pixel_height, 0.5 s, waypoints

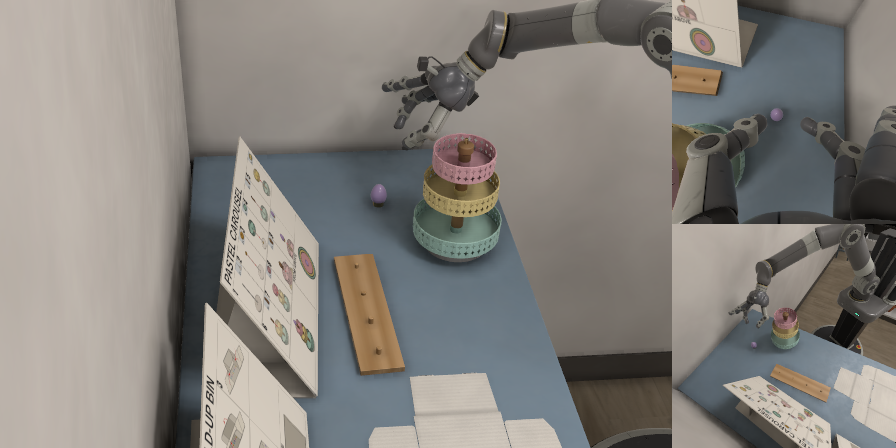R 163 1063 1707, -64 77 -6, -18 -7 98, 45, tips 0 -35 176, 30 124 158, 0 33 178, -30 125 157. Base. Camera 1245, 1 61 79, 100 -1 0

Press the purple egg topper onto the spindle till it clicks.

R389172076496462511501t500500500i500501499m500500500r500500500 B500500500
